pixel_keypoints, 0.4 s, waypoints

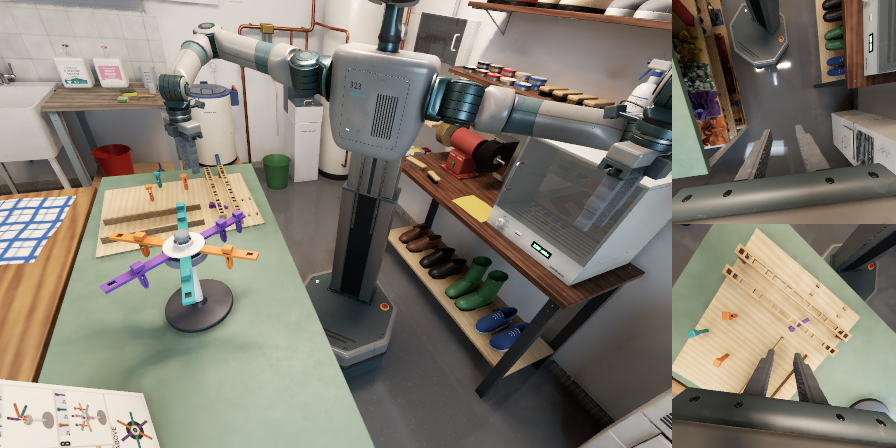R -498 -194 1050, -8 80 60, 82 40 -41, 35. L 524 -6 625, -9 79 61, 92 -17 36, 44. Base. Camera 1595, 10 -79 -60

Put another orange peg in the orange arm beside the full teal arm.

R338371636342411627350419630 L792416500 B500500500
